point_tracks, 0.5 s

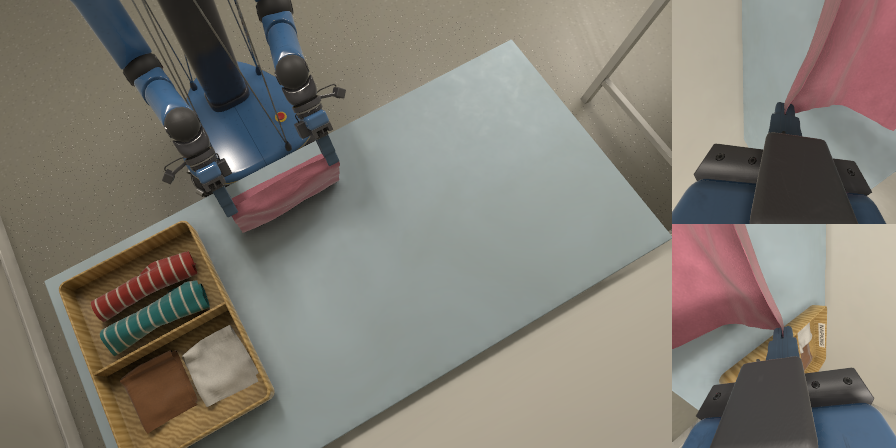R -251 -34 1220, 40 83 38, 27 29 -92, 2. L -11 -159 1251, 40 83 39, -28 -29 92, 2. Base. Camera 1318, -4 -31 -95
0: (204.3, 164.4, 1.174)
1: (228.9, 207.6, 1.230)
2: (229.7, 210.0, 1.210)
10: (310.0, 112.7, 1.204)
11: (329.4, 157.1, 1.261)
12: (331.8, 158.6, 1.241)
base: (0.000, 0.000, 0.000)

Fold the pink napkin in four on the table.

0: (220.0, 192.4, 1.195)
1: (243.2, 233.1, 1.254)
2: (244.4, 235.9, 1.235)
10: (323.6, 140.9, 1.225)
11: (341.5, 182.8, 1.285)
12: (344.2, 185.0, 1.265)
